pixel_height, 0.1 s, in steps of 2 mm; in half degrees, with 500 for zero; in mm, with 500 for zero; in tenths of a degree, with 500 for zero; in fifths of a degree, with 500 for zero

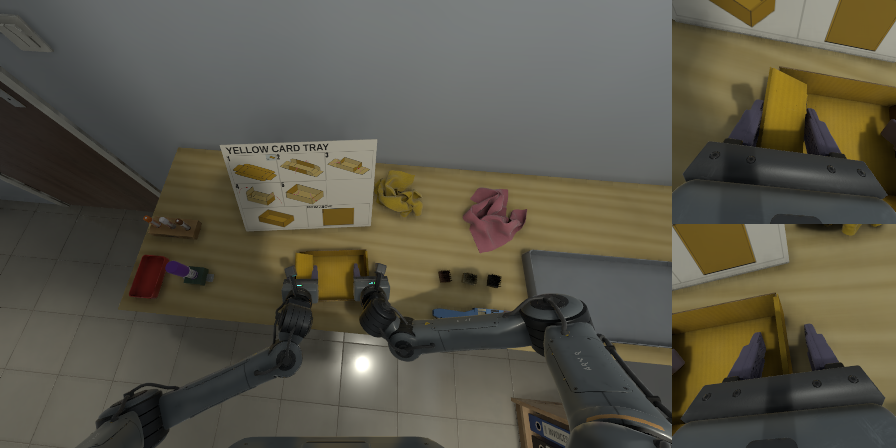R 94 818 169, -2 71 70, 100 0 2, 56. L -98 816 162, -1 71 70, 100 0 1, 57. Base. Head 0 69. Camera 1629, 0 93 36, 100 0 0

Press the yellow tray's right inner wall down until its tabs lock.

R366268404500500500460 L304270406500500500497 B500500500
